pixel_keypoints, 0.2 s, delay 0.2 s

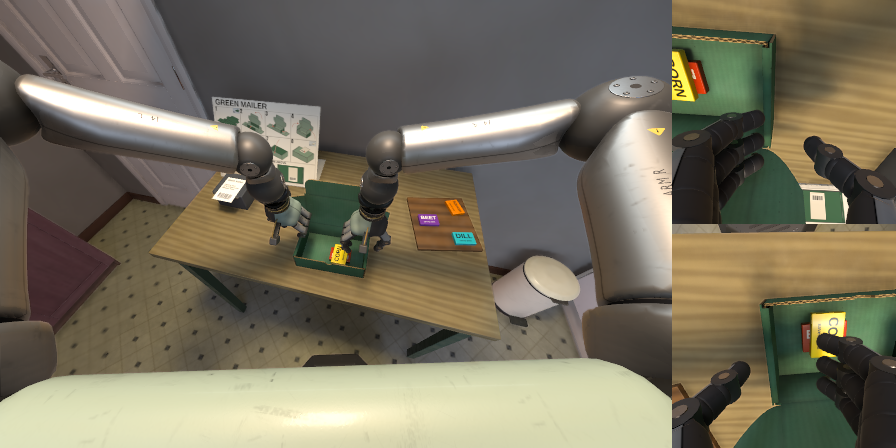R 77 59 642, -4 59 81, -98 -17 8, 61, tips 0 -41 145, 23 38 147, 0 38 147, -23 38 147. L -131 5 673, 5 37 93, -98 -16 12, 36, tips 0 28 145, 23 -26 147, 0 -26 147, -23 -26 146. Base. Camera 1460, 0 -59 -80

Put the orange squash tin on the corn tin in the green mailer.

R586497480587538485555532480t500500500i500500500m500500500r500501500 L447476504450500502465503504t500500500i500500500m500500500r500500500
